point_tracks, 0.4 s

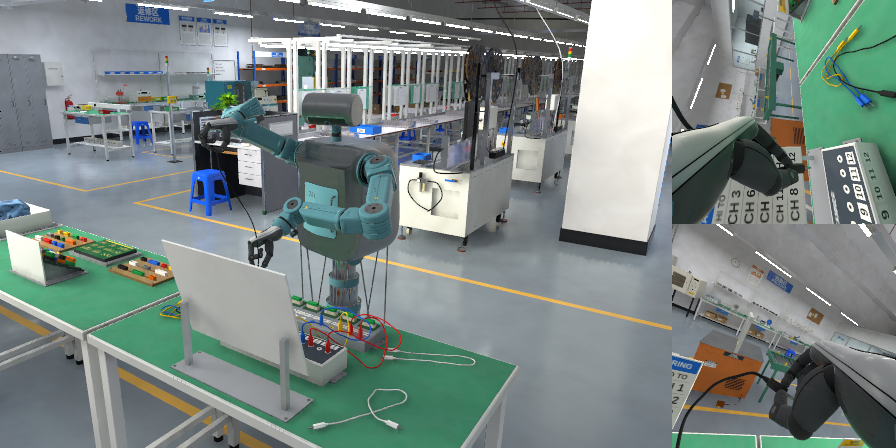R -399 -230 1692, -22 95 -20, -81 -29 -51, 0, tips 18 35 107, 19 56 108, 6 45 63. L -243 138 1669, -5 95 -32, 99 9 11, 0, tips 15 -37 124, 16 -57 125, 6 -45 62. Base. Camera 832, 1 -96 -28
0: (219.1, 115.9, 1.716)
1: (212.1, 151.7, 1.697)
2: (206.1, 149.3, 1.687)
3: (0.018, 0.035, 0.107)
4: (0.019, 0.056, 0.108)
5: (0.006, 0.045, 0.063)
10: (260.9, 230.6, 1.707)
11: (260.6, 267.3, 1.670)
12: (254.2, 266.9, 1.668)
13: (0.015, -0.037, 0.124)
14: (0.016, -0.057, 0.125)
15: (0.006, -0.045, 0.062)
base: (0.000, 0.000, 0.000)

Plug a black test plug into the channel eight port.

0: (219.0, 115.9, 1.716)
1: (212.0, 151.7, 1.697)
2: (206.0, 149.3, 1.687)
3: (0.020, 0.054, 0.095)
4: (0.023, 0.039, 0.096)
10: (260.7, 230.6, 1.708)
11: (260.6, 267.3, 1.671)
12: (254.0, 266.8, 1.668)
13: (0.020, -0.062, 0.113)
14: (0.021, -0.034, 0.114)
base: (-0.027, -0.051, 0.197)
